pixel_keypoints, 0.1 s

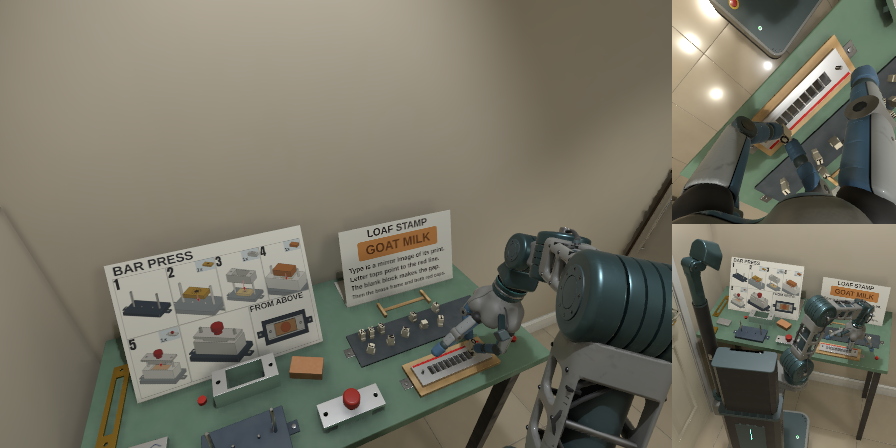R 318 267 742, -16 81 56, -37 -58 73, 12, tips 0 -15 157, 112 0 148, 0 16 157, -112 0 148. Base. Camera 1474, 0 -85 -53

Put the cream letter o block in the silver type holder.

R659620501639678506633666495t500502499i500500499m500496498r500500500 B500500500
